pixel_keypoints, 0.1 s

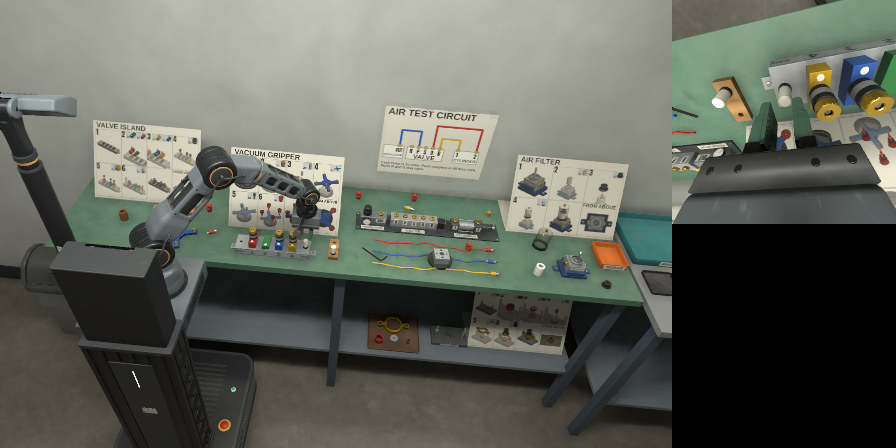R -106 36 1751, -5 73 68, -100 -9 2, 22. Base. Camera 1323, 5 -73 -68

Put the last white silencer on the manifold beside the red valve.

R475467488481504491466507486 B500500500
